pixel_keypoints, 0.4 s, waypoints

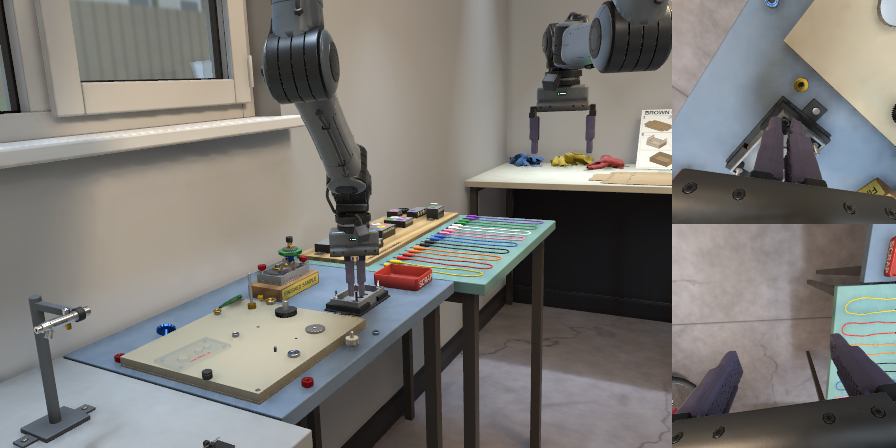R 460 -157 1255, 6 98 21, -91 -4 40, 94. L 41 129 1227, 5 98 21, -100 4 4, 9. Base. Camera 1239, -6 -98 -21

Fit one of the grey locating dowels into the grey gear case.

R724295500 L516503498514590498525589499 B500500500
